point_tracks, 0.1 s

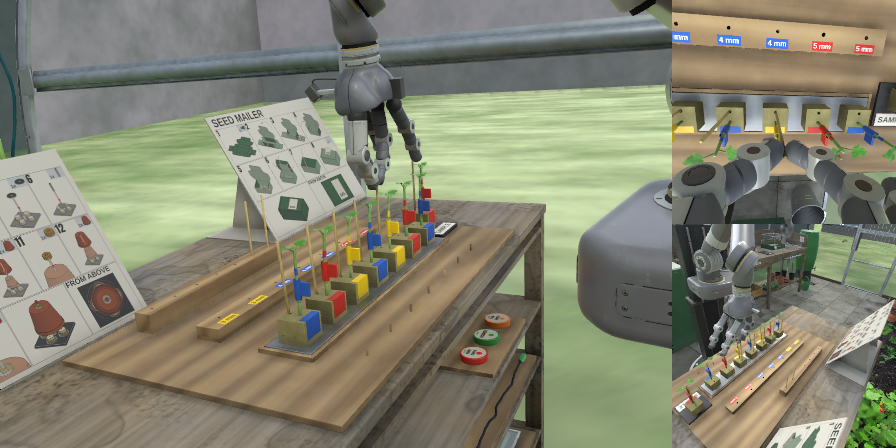R 64 -84 1050, 14 93 35, 46 -37 80, 0, tips 0 -12 176, 30 105 171, 0 11 179, -30 106 170. Camera 381, -8 -96 -26
0: (365.0, 99.2, 1.008)
1: (371.6, 173.7, 1.042)
2: (376.7, 169.9, 1.058)
3: (0.000, -0.012, 0.176)
4: (0.030, 0.105, 0.171)
5: (0.000, 0.011, 0.179)
6: (-0.030, 0.106, 0.170)

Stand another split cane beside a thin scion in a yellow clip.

0: (365.1, 101.2, 1.009)
1: (371.7, 175.6, 1.043)
2: (376.8, 171.8, 1.059)
3: (0.000, -0.007, 0.174)
5: (0.000, 0.002, 0.176)
